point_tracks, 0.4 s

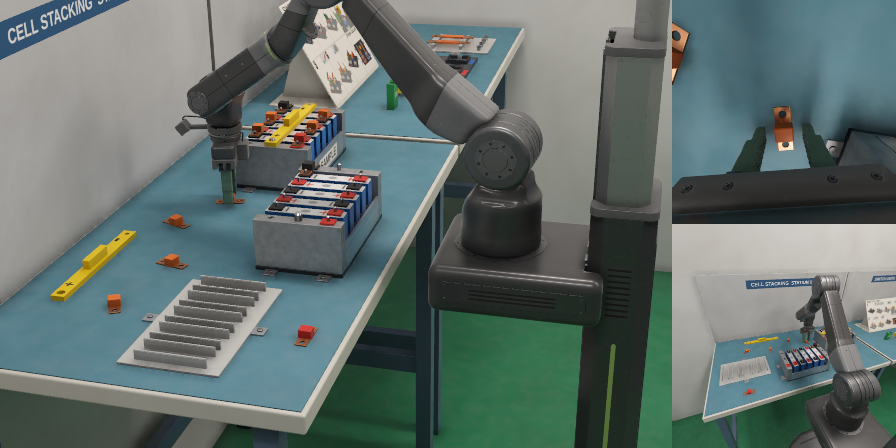R -220 -64 2209, 3 92 40, 3 -40 92, 43. Base. Camera 845, -3 -91 -40
0: (224.6, 137.3, 2.161)
1: (227.0, 197.9, 2.180)
2: (230.6, 186.6, 2.237)
base: (0.000, 0.000, 0.000)

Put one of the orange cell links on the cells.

0: (225.2, 139.5, 2.163)
1: (228.7, 196.3, 2.200)
2: (230.0, 192.2, 2.221)
